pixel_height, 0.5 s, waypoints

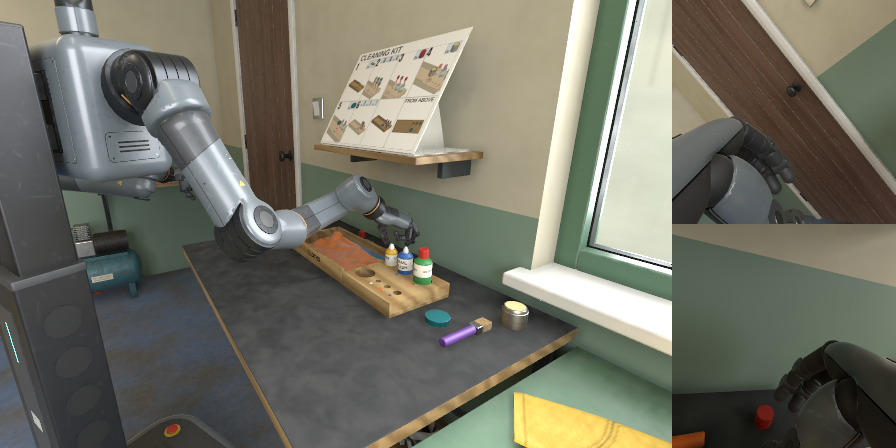R 171 342 968, 11 91 39, 99 -11 -2, 39, tips 17 19 124, 26 74 125, 6 74 125, -13 40 66. L -493 254 1233, 12 86 49, -21 50 -84, 25, tips 17 -26 123, 25 -67 124, 6 -67 124, -14 -67 121. Camera 417, 0 29 96, 100 1 0

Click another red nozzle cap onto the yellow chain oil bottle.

R407245050487507510501t500500500i500500500m500500500r500500500 L194191164500500500499t500500500i501499500m500500500r500500500
